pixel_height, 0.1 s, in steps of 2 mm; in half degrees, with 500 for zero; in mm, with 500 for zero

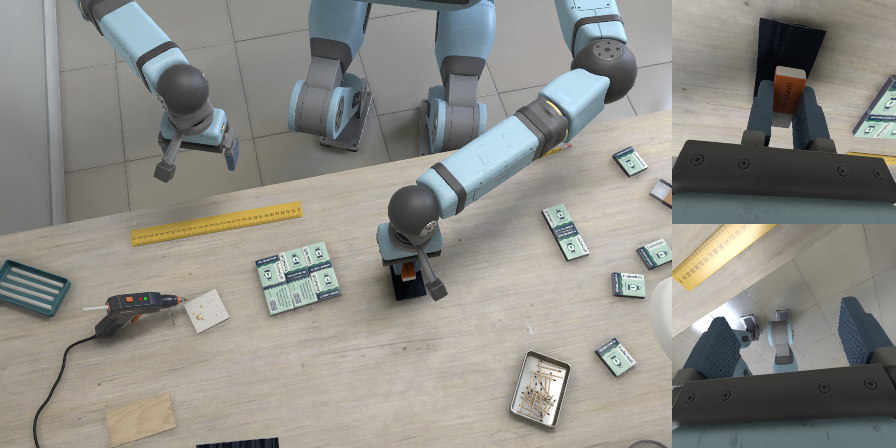R -239 1053 683, 0 100 0, -99 0 17, 94. L 104 1133 519, 0 100 0, -98 0 -19, 21. Camera 1938, -1 89 46, 100 1 0

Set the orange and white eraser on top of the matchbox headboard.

R202152443 L402263394500503501494
